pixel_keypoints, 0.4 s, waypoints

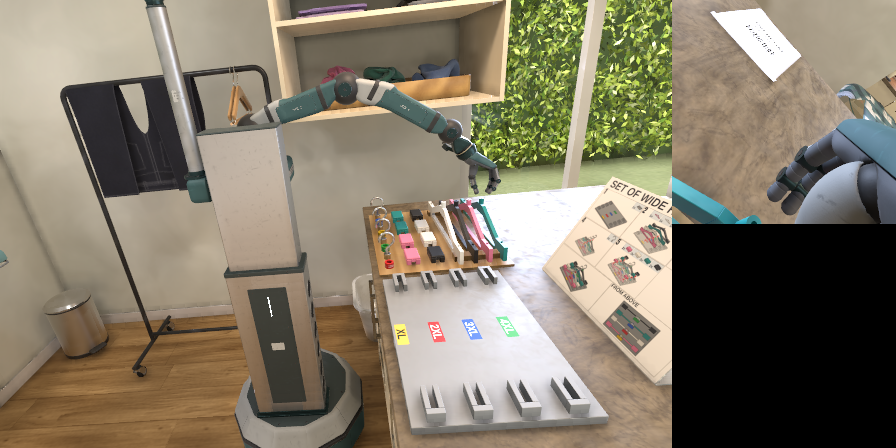R 497 -116 1262, 10 94 32, 100 -8 -5, 22, tips 15 28 125, 21 66 126, 4 66 125. Base. Camera 603, -10 -91 -39

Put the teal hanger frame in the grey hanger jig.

R644419518639470517649469517t500500500i500500499m500499500 B500500500
